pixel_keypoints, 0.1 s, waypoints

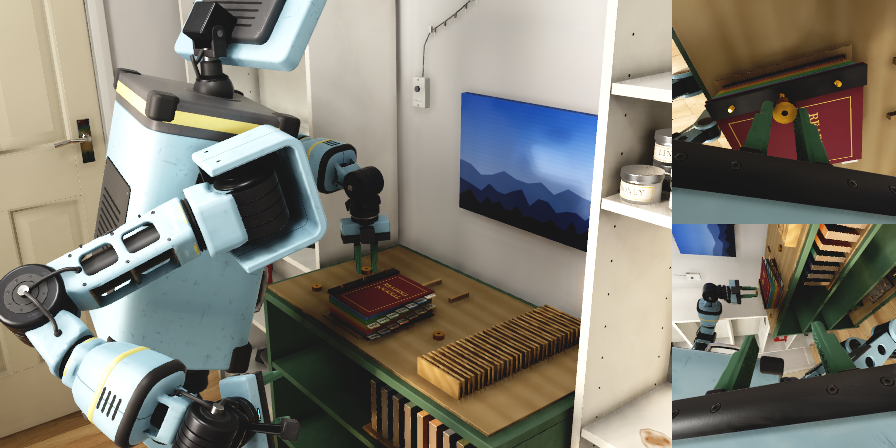R -90 269 1140, 37 -2 93, 18 98 -6, 60. L 72 103 1757, 4 94 34, 99 -8 9, 25. Base. Camera 817, -4 -94 -34

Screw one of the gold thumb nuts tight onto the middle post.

R402789500436720500446797500 L527496495532567495525568495 B500500500
